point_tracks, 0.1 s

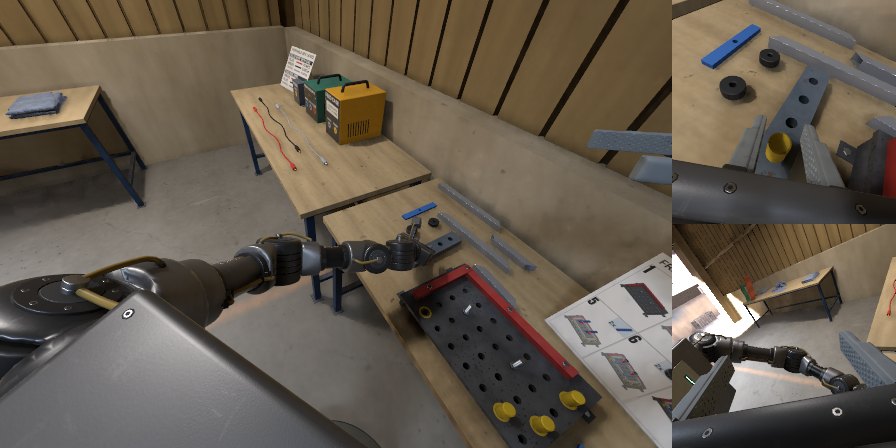R 291 -72 256, -90 -23 38, 44 -46 77, 110. L 285 68 838, 57 -6 82, 73 49 -48, 37. Base. Camera 727, 0 -70 -72
0: (816.9, 168.3, 0.211)
1: (658.6, 170.9, 0.206)
2: (600.9, 137.9, 0.306)
10: (409.5, 248.9, 0.740)
11: (429.5, 248.3, 0.825)
12: (414.0, 239.3, 0.852)
base: (0.000, 0.000, 0.000)

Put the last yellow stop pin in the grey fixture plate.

0: (817.0, 168.3, 0.211)
1: (658.7, 170.9, 0.206)
2: (601.1, 137.8, 0.306)
10: (408.3, 253.1, 0.753)
11: (428.1, 252.2, 0.837)
12: (412.9, 243.1, 0.864)
